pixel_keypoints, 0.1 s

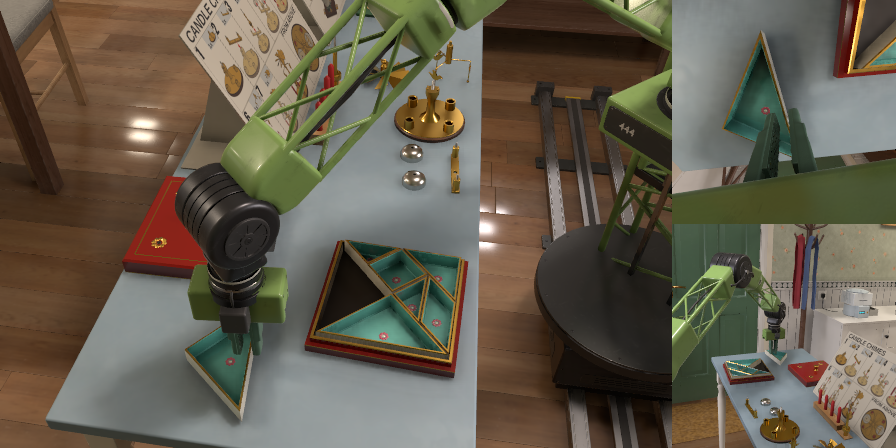R -115 166 901, 1 73 69, 100 3 -5, 14. Base. Camera 1574, -1 -72 -69

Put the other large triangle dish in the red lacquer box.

R404607513 B500500500
